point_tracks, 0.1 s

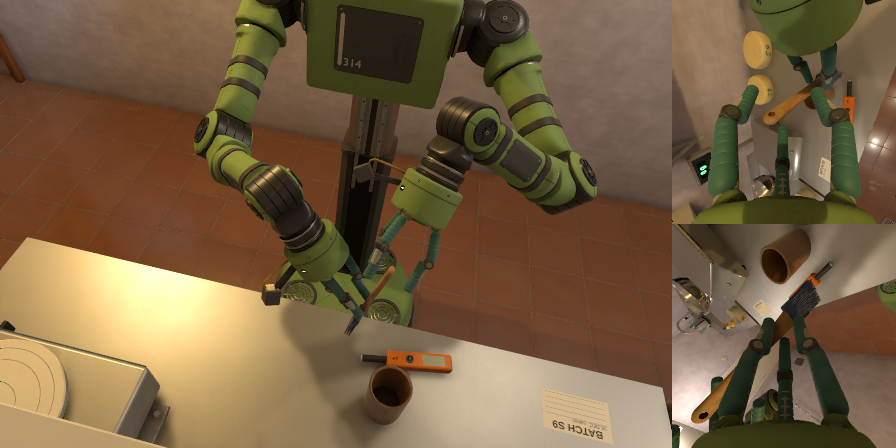R 31 124 729, 50 72 47, -76 11 64, 26. L 70 68 652, -45 86 22, -30 -38 87, 67. Camera 883, 6 -62 -79
0: (315.1, 248.5, 0.673)
1: (366.3, 300.9, 0.715)
2: (343.5, 300.9, 0.744)
10: (425.7, 196.8, 0.625)
11: (372.5, 257.0, 0.690)
12: (396.8, 286.2, 0.614)

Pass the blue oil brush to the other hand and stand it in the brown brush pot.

0: (314.9, 248.4, 0.672)
1: (359.7, 300.8, 0.723)
2: (349.6, 300.8, 0.736)
10: (419.0, 209.5, 0.629)
11: (369.7, 271.9, 0.684)
12: (386.4, 293.6, 0.630)
